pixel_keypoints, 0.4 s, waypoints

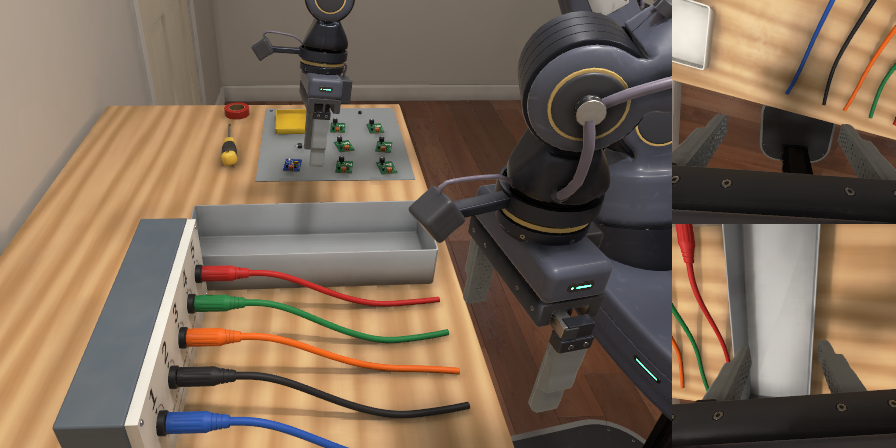R -34 -115 856, -11 89 44, -16 -45 88, 65. L 144 95 465, -1 81 58, -23 -57 79, 110. Camera 591, 1 -81 -58

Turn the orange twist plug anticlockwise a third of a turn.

R469324447450454428449441413 L732538429655632445740824431
